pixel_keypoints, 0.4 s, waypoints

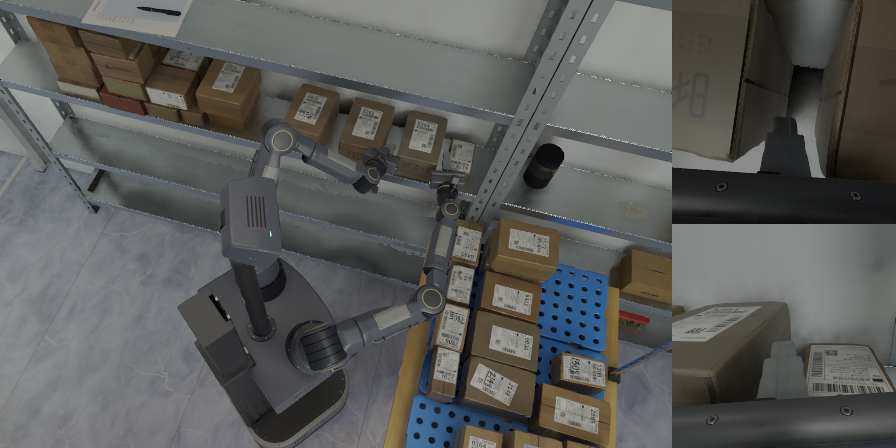R 375 -231 1820, 7 -90 44, 100 6 -3, 0. L 192 -261 1828, 44 -56 71, -89 -37 26, 0. Base. Camera 2583, 2 -48 -87

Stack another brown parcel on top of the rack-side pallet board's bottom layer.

R604435505600390505608391505 L547410500
